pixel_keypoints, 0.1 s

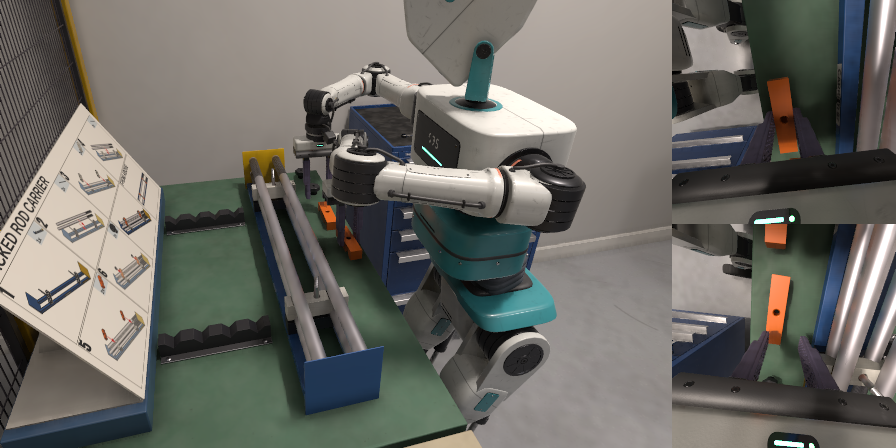R -51 -89 1317, -2 86 51, -97 11 -22, 48. L 32 38 1182, -2 86 52, -95 14 -27, 29. Base. Camera 670, 2 -86 -51

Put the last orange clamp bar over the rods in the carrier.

R484395493496452493473456493 L512441474507506478515504473
